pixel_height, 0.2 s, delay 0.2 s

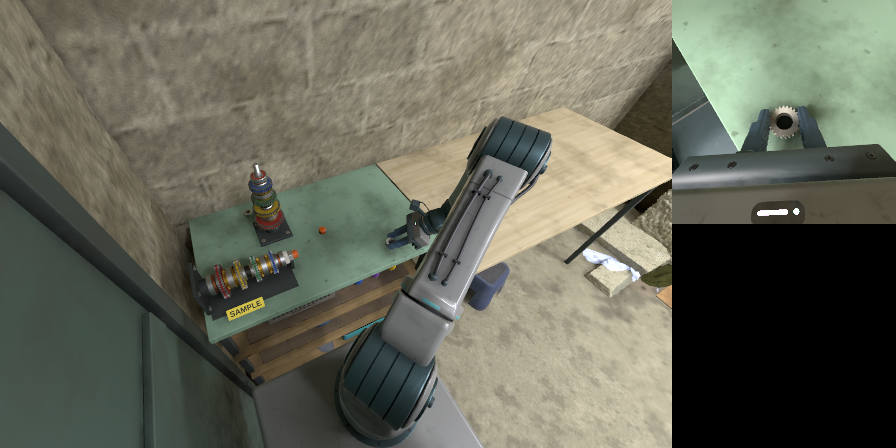R 182 728 560, -70 71 9, 13 0 99, 33. Camera 746, 0 75 66, 100 0 0

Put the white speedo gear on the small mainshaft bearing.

R390237030500500500467
